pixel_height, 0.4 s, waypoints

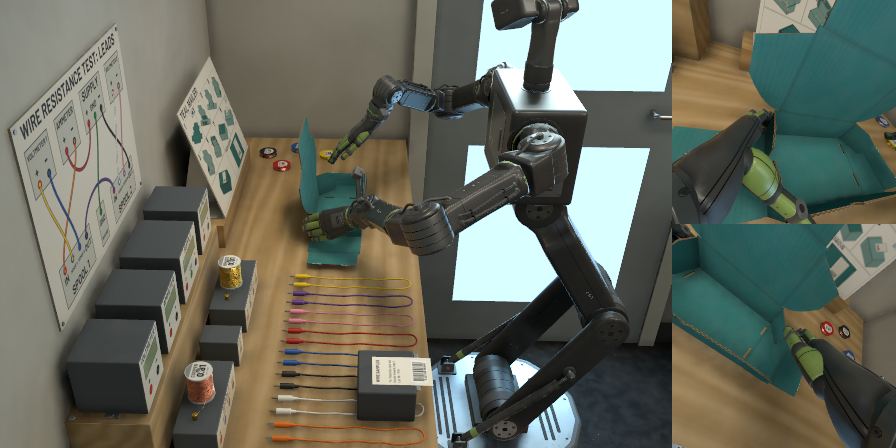R 89 960 1904, 23 97 -1, -97 23 7, 29, tips 55 104 74, 27 143 97, 4 153 102, -17 145 97, -39 121 88. L 2 1004 1656, 10 56 82, 98 -21 2, 96, tips 23 36 107, 21 -129 109, 4 -128 110, -12 -122 112, -29 -118 91. Base. Camera 1051, 0 53 85, 100 0 0

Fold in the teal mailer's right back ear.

R363171054500501490501t500500500i500501500r500500500l499501498 L336220039499500502500t493497502i499503502m500502501r500499499l500500500 B500500500
